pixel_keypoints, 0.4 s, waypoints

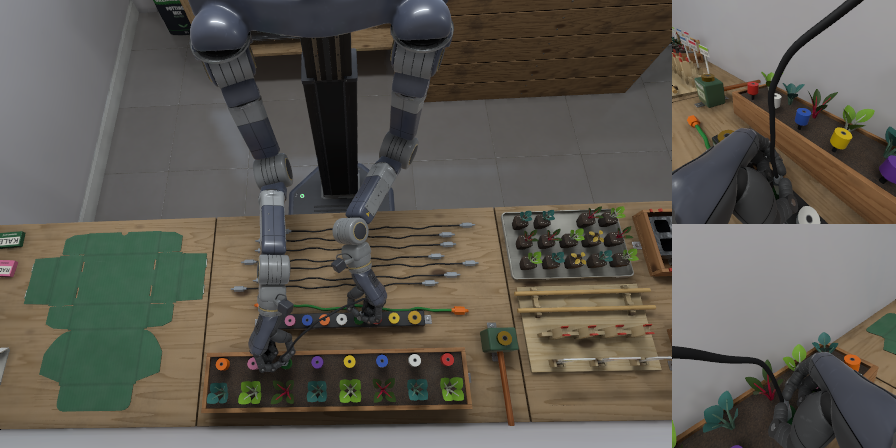R -124 333 970, 48 77 41, -78 59 -20, 0, tips 20 35 106, 19 54 106, 7 45 63, -10 43 56, -22 42 51. L 61 246 1060, -32 83 46, -86 -46 24, 0, tips 19 -36 104, 19 -56 106, 6 -44 68, -9 -40 61, -21 -40 55. Base. Camera 1143, -5 -37 -93

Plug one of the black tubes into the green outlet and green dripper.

R422659514453703516445713515t497505499i500497500m500500501r500500501l500500500 L539588505518636506527645505t499494498i501508497m500500495r499499496l500499497 B500500500
